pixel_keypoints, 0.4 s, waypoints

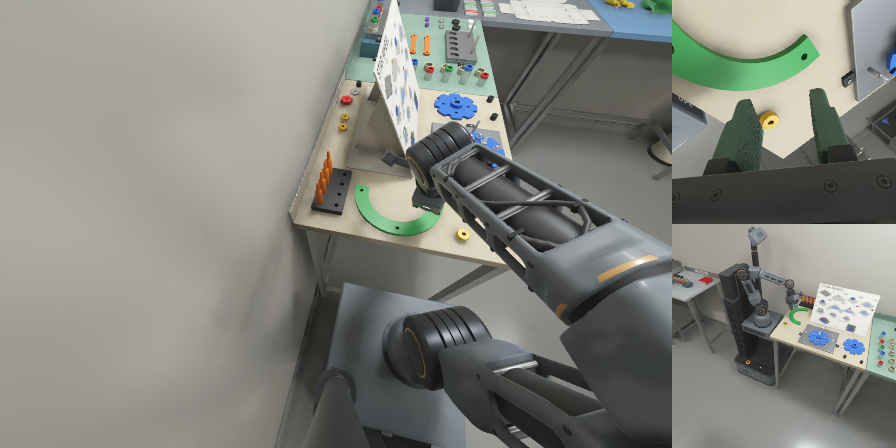R 211 -59 493, 35 18 92, 41 -91 3, 42. Base. Head 12 60. Camera 497, 0 -50 -87

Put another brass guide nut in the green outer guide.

R569414499576455500570414507 B500500500
